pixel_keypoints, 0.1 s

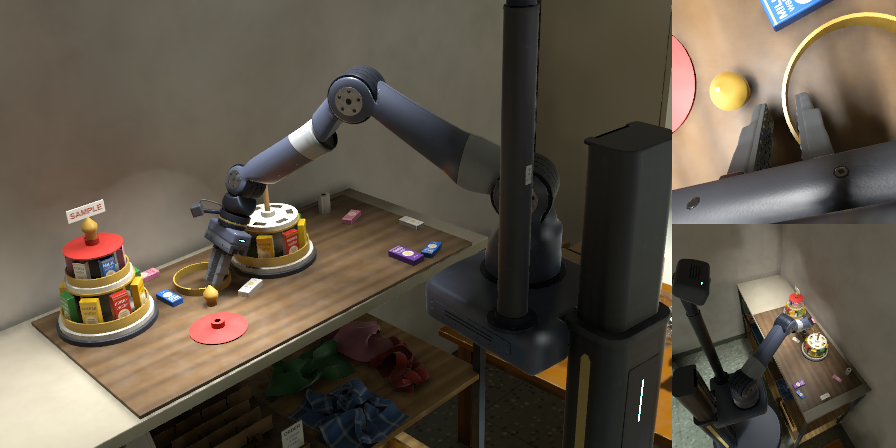R -266 118 1800, -33 94 13, -58 -31 75, 22. Base. Camera 890, -6 -91 -42

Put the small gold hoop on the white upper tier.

R396511504 B500500500
